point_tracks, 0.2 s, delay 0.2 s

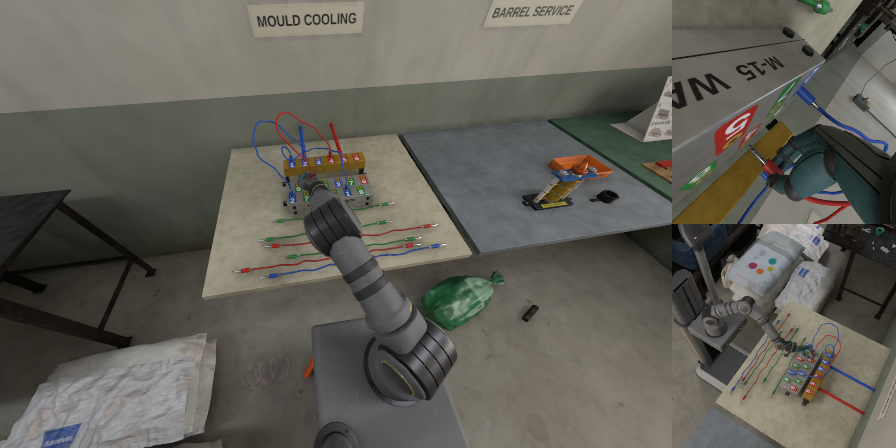R -99 -191 866, 13 -70 70, -99 -3 15, 8, tips 13 28 104, 20 49 104, 8 48 105. Base. Head -9 52. Camera 674, 0 -62 -78
0: (302.3, 192.3, 0.782)
1: (313.0, 173.6, 0.864)
2: (306.0, 173.5, 0.868)
3: (0.013, 0.028, 0.104)
4: (0.020, 0.049, 0.104)
5: (0.008, 0.048, 0.105)
base: (0.000, 0.000, 0.000)
head: (-0.149, 0.899)

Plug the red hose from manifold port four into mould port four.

0: (301.7, 191.6, 0.786)
1: (311.4, 173.1, 0.868)
2: (306.4, 173.0, 0.871)
3: (0.015, 0.051, 0.094)
4: (0.018, 0.040, 0.101)
5: (0.005, 0.035, 0.098)
